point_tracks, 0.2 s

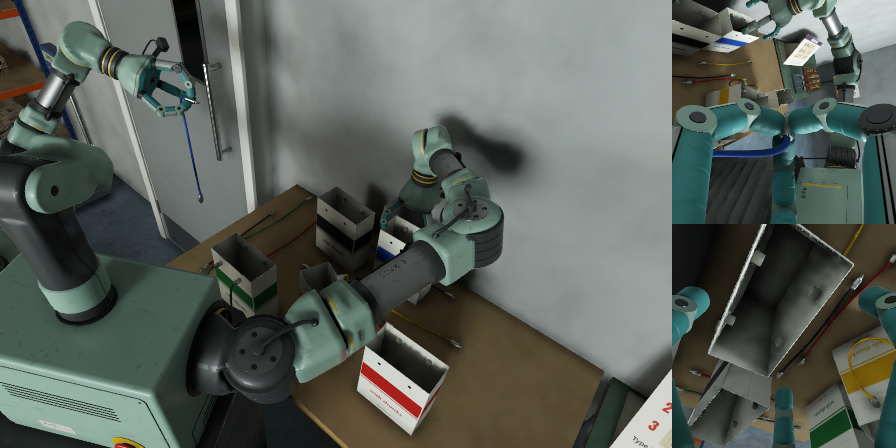R 189 11 1055, -5 73 68, -63 50 -59, 121, tips 0 -69 146, 60 35 147, -59 34 147. L -294 -254 882, 90 42 13, 41 -68 -61, 6, tips 0 12 132, 8 -4 132, -11 -6 132. Base. Camera 1801, 6 -73 -68
0: (420.7, 189.4, 0.973)
1: (426.0, 213.6, 1.097)
2: (395.6, 242.7, 1.013)
3: (0.000, -0.069, 0.146)
4: (0.060, 0.035, 0.147)
5: (-0.059, 0.034, 0.147)
10: (137.0, 72.9, 0.867)
11: (193.9, 94.5, 0.874)
12: (191.3, 105.4, 0.890)
13: (0.000, 0.012, 0.132)
14: (0.008, -0.004, 0.132)
15: (-0.011, -0.006, 0.132)
base: (0.000, 0.000, 0.000)

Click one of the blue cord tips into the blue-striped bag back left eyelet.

0: (417.7, 198.6, 0.994)
1: (423.3, 221.2, 1.117)
2: (393.2, 250.5, 1.034)
3: (0.000, -0.069, 0.147)
5: (-0.060, 0.034, 0.147)
10: (137.0, 73.0, 0.867)
11: (193.9, 94.5, 0.874)
12: (191.3, 105.4, 0.890)
13: (0.000, -0.004, 0.119)
14: (-0.014, 0.008, 0.110)
15: (0.012, 0.007, 0.112)
